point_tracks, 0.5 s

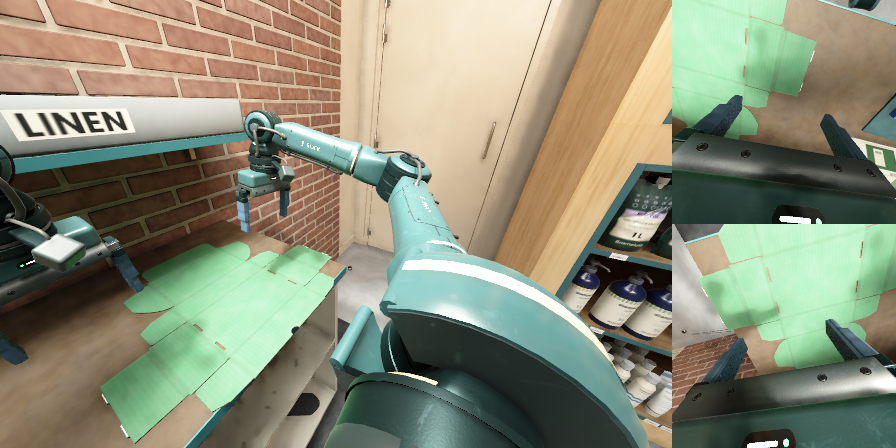R -172 -13 551, -12 89 44, -52 32 -79, 110. L -342 120 303, -4 83 56, -51 46 -73, 110. Base. Head -60 28. Camera 428, 0 -88 -47
0: (264.2, 169.0, 0.499)
1: (283.7, 210.4, 0.603)
2: (242.9, 226.3, 0.500)
10: (14.0, 242.7, 0.236)
11: (5.8, 354.9, 0.255)
12: (136.9, 280.6, 0.350)
base: (0.000, 0.000, 0.000)
head: (-1.052, 0.489)

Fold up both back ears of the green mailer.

0: (264.1, 168.9, 0.499)
1: (283.6, 210.3, 0.603)
2: (242.8, 226.3, 0.500)
10: (13.6, 242.8, 0.236)
11: (5.6, 355.0, 0.255)
12: (136.7, 280.6, 0.350)
base: (0.007, -0.039, -0.014)
